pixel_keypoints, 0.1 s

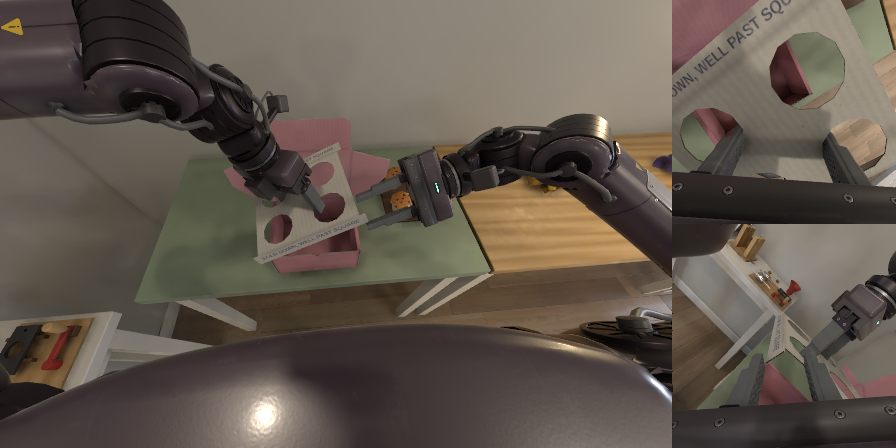R 55 -23 376, -91 37 18, -40 -87 -27, 40. L -68 -43 430, 34 44 83, 85 24 -47, 75. Base. Head -6 57. Camera 645, 0 -54 -84

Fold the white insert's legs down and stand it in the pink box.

R602436500539504502524452498 L426402500482472505448459495 B500500500
